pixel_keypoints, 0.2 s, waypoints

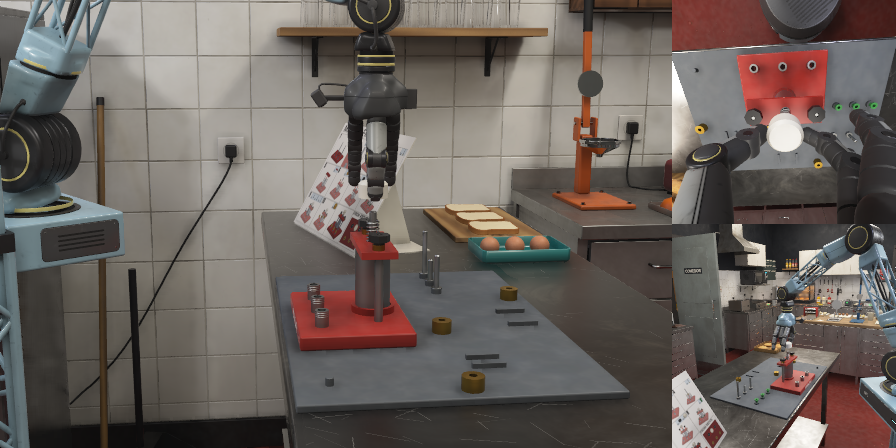R 62 -65 1406, -1 98 20, 0 -20 98, 40, tips 0 -31 175, 30 94 176, 0 32 177, -30 95 176. Base. Camera 465, 0 -98 -20

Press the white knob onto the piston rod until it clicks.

R536332501537447507535440496t500532487i500500500m500451477r500500500 B500500500
